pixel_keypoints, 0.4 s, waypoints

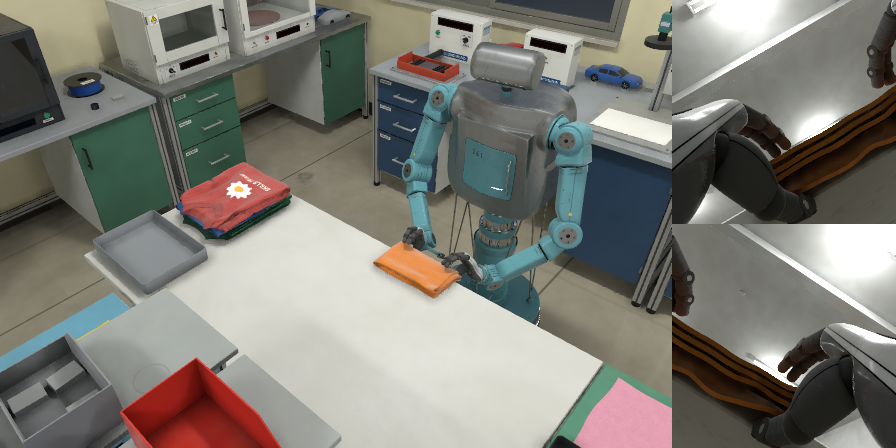R 239 85 1854, -51 52 -68, -3 -80 -59, 57, tips 15 11 124, 21 84 126, 4 83 125. L 347 152 1766, -87 31 -38, 3 80 59, 56, tips 15 -11 124, 21 -82 125, 4 -83 125. Base. Camera 1204, -4 -80 -60

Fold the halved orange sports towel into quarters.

R585506498570542492571528504t502531494i500480497m500490498 L636548498606578495608556500t500494500i500507500m500504500 B500500500
